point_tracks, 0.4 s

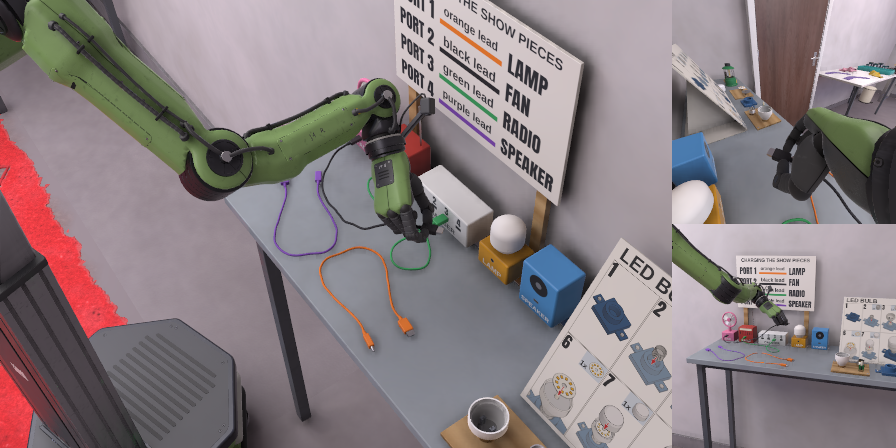R 146 13 1311, 54 71 45, -30 67 -68, 5, tips 18 32 106, 19 60 109, 6 45 63, -10 43 57. Base. Camera 1127, -8 -67 -74
0: (388.0, 176.2, 1.257)
1: (428.6, 226.0, 1.320)
2: (425.1, 236.8, 1.303)
3: (0.018, 0.032, 0.106)
4: (0.019, 0.060, 0.109)
5: (0.006, 0.045, 0.063)
6: (-0.010, 0.043, 0.057)
base: (0.000, 0.000, 0.000)

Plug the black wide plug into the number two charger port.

0: (377.8, 167.8, 1.274)
1: (415.7, 207.2, 1.355)
2: (418.6, 215.1, 1.340)
3: (0.018, 0.040, 0.103)
4: (0.020, 0.050, 0.104)
6: (-0.010, 0.043, 0.056)
